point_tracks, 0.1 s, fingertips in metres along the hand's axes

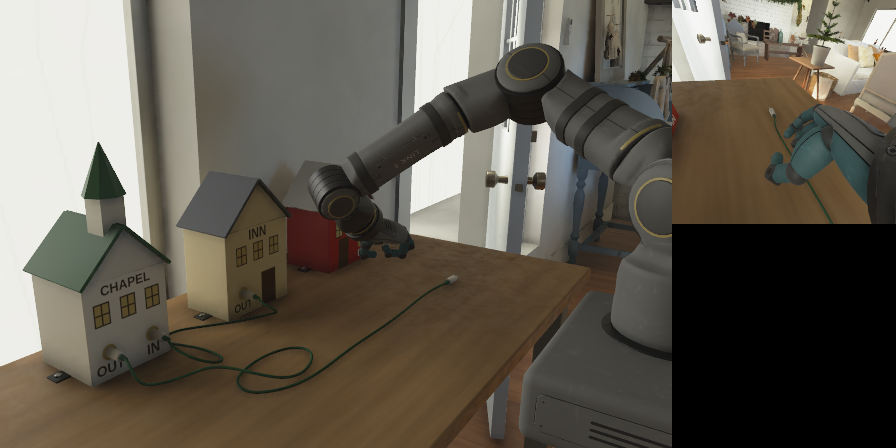R 83 58 1041, -9 63 77, 99 -4 15, 15, tips 14 20 90, 14 59 92, 5 36 62. Base. Camera 1181, 0 -96 -27
0: (394.1, 212.1, 0.948)
1: (372.7, 256.9, 1.038)
2: (392.5, 256.0, 1.043)
3 thumb: (0.014, 0.020, 0.090)
4 index: (0.014, 0.059, 0.092)
5 middle: (0.005, 0.036, 0.062)
base: (0.000, 0.000, 0.000)

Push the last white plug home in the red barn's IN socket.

0: (404.7, 215.5, 0.963)
1: (391.3, 257.2, 1.059)
2: (411.6, 257.6, 1.057)
3 thumb: (0.013, 0.019, 0.091)
5 middle: (0.005, 0.037, 0.061)
